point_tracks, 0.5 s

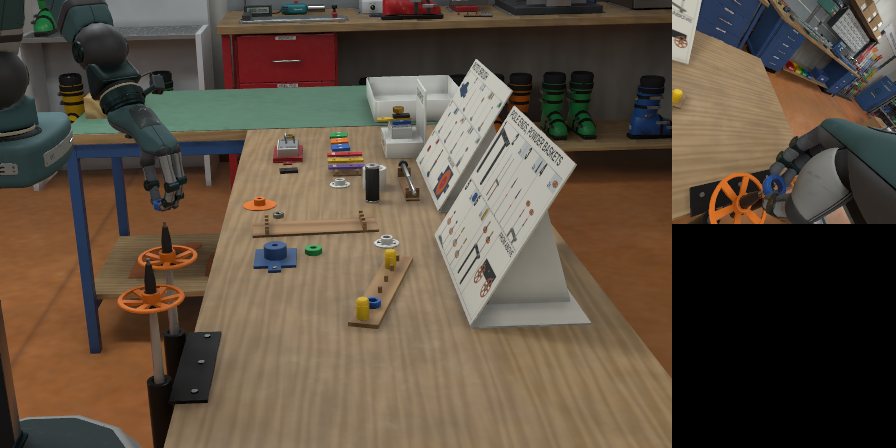R -253 -38 1316, 3 94 33, 66 23 -72, 19, tips 14 29 124, 24 63 125, 6 64 125. Base. Camera 631, -2 -94 -33
0: (154.0, 116.2, 1.276)
1: (154.6, 194.3, 1.330)
2: (168.6, 200.0, 1.302)
3: (0.014, 0.029, 0.124)
4: (0.024, 0.063, 0.125)
5: (0.006, 0.064, 0.125)
base: (0.000, 0.000, 0.000)

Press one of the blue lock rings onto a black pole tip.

0: (155.7, 139.1, 1.286)
1: (158.3, 216.6, 1.335)
2: (167.0, 220.6, 1.317)
3: (0.015, 0.043, 0.120)
4: (0.022, 0.055, 0.123)
5: (0.005, 0.056, 0.122)
